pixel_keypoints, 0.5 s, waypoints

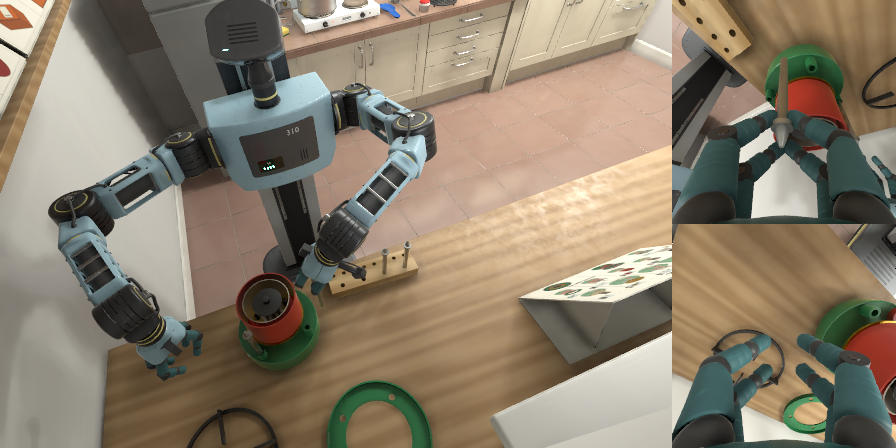R -327 281 742, 10 63 77, 53 -69 49, 26, tips 18 -21 131, 19 21 131, -19 21 131, -19 -21 131. L -62 121 784, -34 48 81, -27 77 -57, 6, tips 19 9 130, 19 -13 131, -19 -4 130, -19 7 130. Base. Camera 1650, -9 -62 -78

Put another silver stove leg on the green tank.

R319663500338710498356679502t500499500i500501500m500500500r500500500 L469582474452616481456604476t500484492i500526486m500523485r500477486 B500500500
